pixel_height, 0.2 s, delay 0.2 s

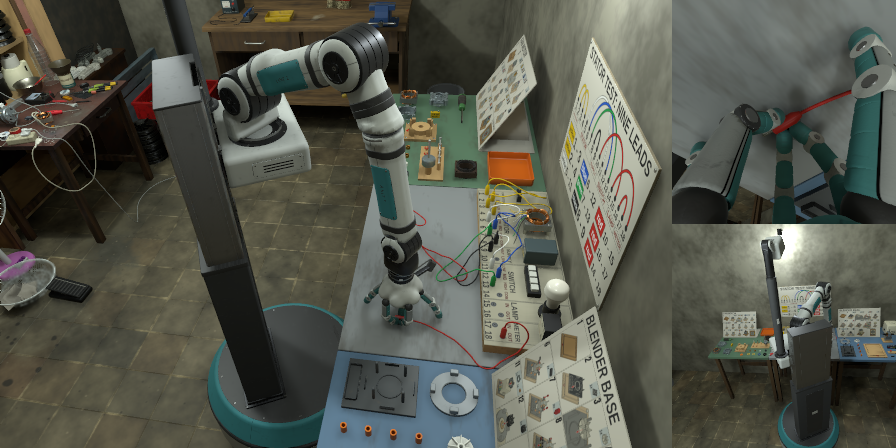R 91 1001 788, 1 100 0, -31 0 -95, 11, tips 0 -12 147, 90 -30 145, 8 12 146, -8 12 146, -94 -30 144. Base. Camera 1017, -5 66 75, 100 7 0

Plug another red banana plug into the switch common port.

R385305016500525500489t500507496i499500501m498494497r501495497l502501501 B500500500
